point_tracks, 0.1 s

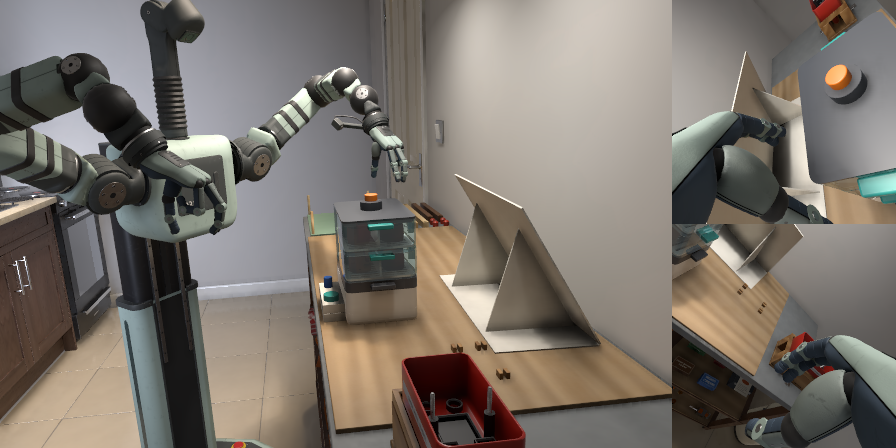R -210 3 756, 6 97 23, 99 -3 -13, 49, tips 13 8 104, 20 70 105, 6 70 105, -9 33 55. L 119 -114 1194, 5 97 22, -55 -16 82, 81, tips 12 10 103, 20 -89 104, 5 -90 106, -8 -34 56. Base. Camera 462, -6 -97 -23
0: (183.5, 143.9, 0.728)
1: (172.0, 225.8, 0.760)
2: (216.3, 224.4, 0.751)
3: (0.013, 0.008, 0.104)
4: (0.020, 0.070, 0.105)
5: (0.006, 0.070, 0.105)
6: (-0.009, 0.033, 0.055)
10: (384.5, 122.7, 1.167)
11: (372.7, 172.9, 1.235)
12: (399.7, 176.5, 1.153)
13: (0.012, 0.010, 0.103)
14: (0.020, -0.089, 0.104)
15: (0.005, -0.090, 0.106)
16: (-0.008, -0.034, 0.056)
base: (0.000, 0.000, 0.000)

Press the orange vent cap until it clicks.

0: (183.4, 144.2, 0.728)
1: (171.8, 226.1, 0.760)
2: (216.2, 224.7, 0.751)
5: (0.006, 0.070, 0.106)
10: (390.6, 119.2, 1.207)
11: (379.3, 168.0, 1.276)
12: (405.5, 171.2, 1.193)
13: (0.013, 0.011, 0.104)
14: (0.020, -0.089, 0.105)
15: (0.005, -0.090, 0.105)
